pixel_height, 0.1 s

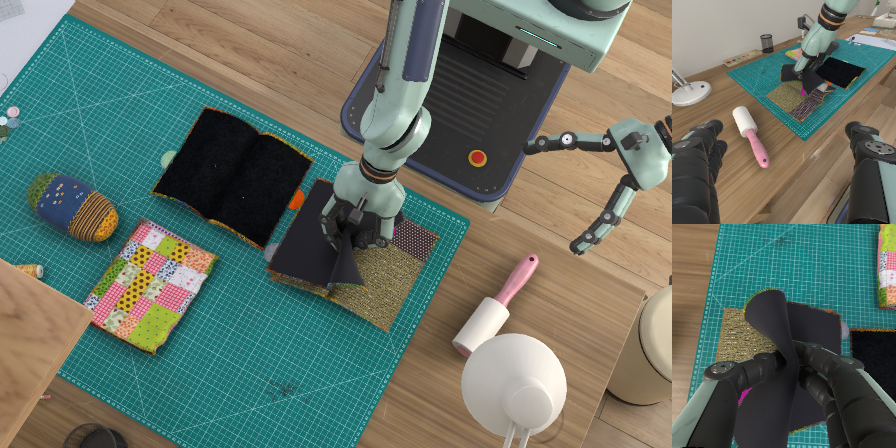R 74 1288 414, -18 92 -34, -89 -1 46, 0, tips 0 -7 173, 15 10 176, -15 9 175. L 406 1182 460, -77 56 -30, -36 0 93, 152, tips 0 92 176, 15 -90 178, -15 -90 178. Camera 1377, 4 95 32, 100 -4 0

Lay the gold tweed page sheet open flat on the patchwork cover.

R357246072500500500500t500520489i500482492m500485493 L558194195t500500500i500501500m500500500
